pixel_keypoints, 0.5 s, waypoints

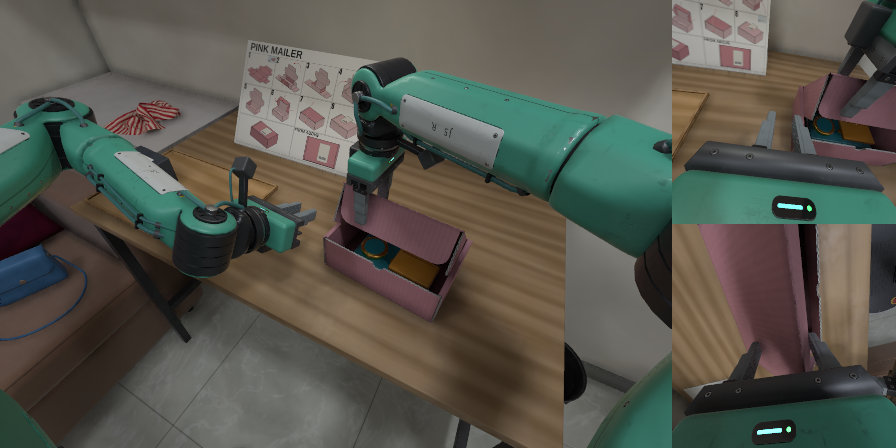R 67 -34 572, 0 71 70, -57 58 -58, 70. L -61 -23 574, 51 -21 83, 83 39 -41, 25. Base. Camera 523, 0 -71 -70

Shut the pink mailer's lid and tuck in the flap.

R537405524545466523517510515 L395415501450448516429435519 B500500500
